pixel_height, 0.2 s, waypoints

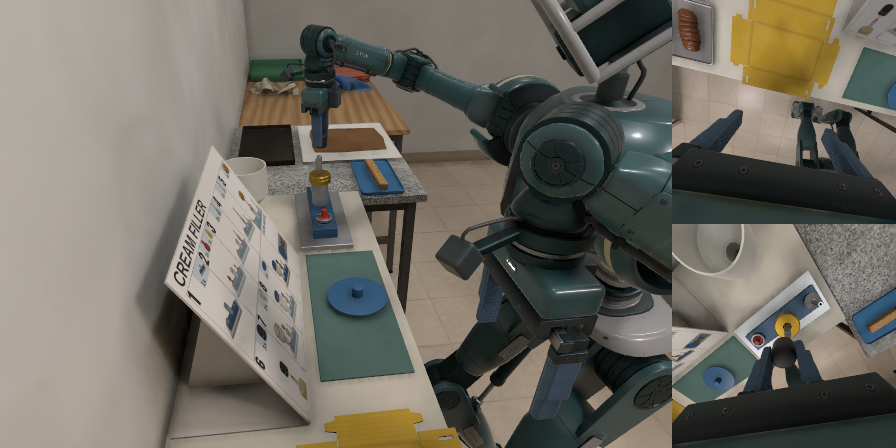R -35 356 1002, 0 100 0, 29 0 96, 30. L 172 331 320, 0 100 1, -12 -1 99, 110. Base. Camera 567, 0 50 86, 100 0 0

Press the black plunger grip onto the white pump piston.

R319141199500500500470 L512352236 B500500500
